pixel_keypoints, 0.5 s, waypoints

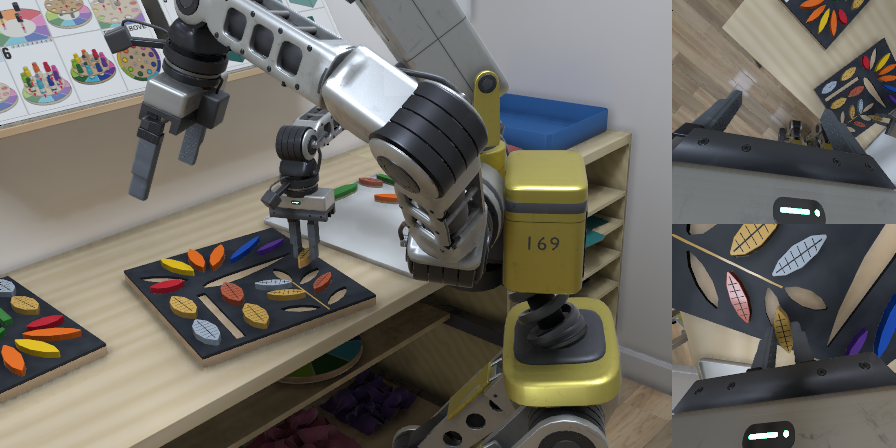R -55 51 1462, 6 92 39, -93 -8 35, 21. L -198 -63 920, -33 82 47, 28 -39 88, 110. Base. Camera 668, -7 -92 -38

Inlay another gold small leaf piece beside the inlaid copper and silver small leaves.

R466461488478554489463551488 L355278500
